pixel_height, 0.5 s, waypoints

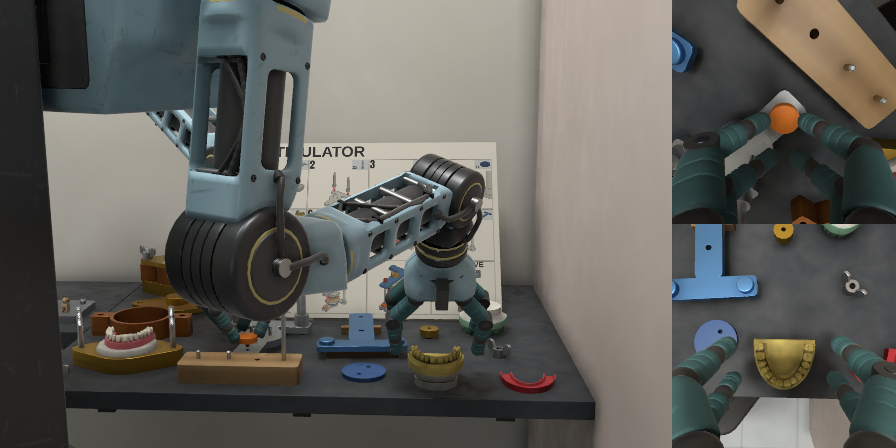R 121 335 1002, 2 89 45, 100 0 -6, 82, tips 19 -49 131, 19 49 131, -19 50 131, -19 -50 131. L -137 357 1111, 1 100 0, -83 1 -56, 22, tips 18 19 130, 19 -19 130, -19 -13 129, -19 13 129. Base. Camera 398, 0 19 98, 100 1 0

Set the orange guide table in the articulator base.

R436334063500500500499t500500500i500500500m500500500r500500500 L239335030500500500485t500496499i500507499m500500500r500501500 B500500500
